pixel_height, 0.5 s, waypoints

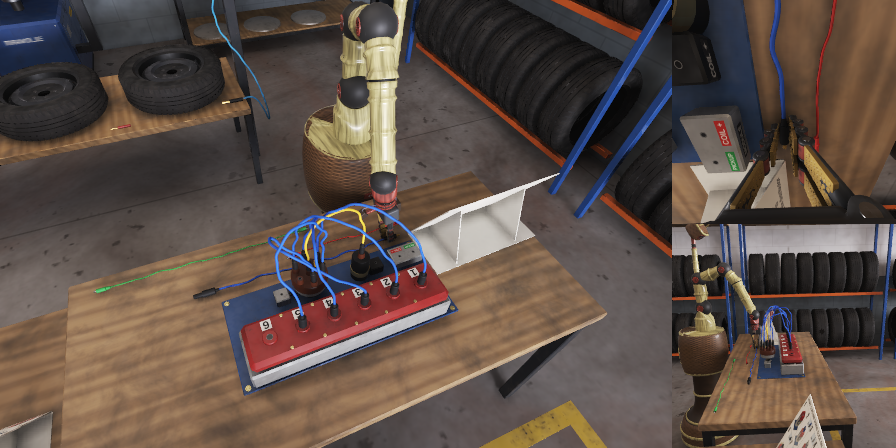R 199 1040 865, 17 98 7, -37 0 93, 14. Base. Camera 1059, 1 75 66, 100 -1 0

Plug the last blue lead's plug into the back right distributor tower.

R373217095497557523486 B500500500
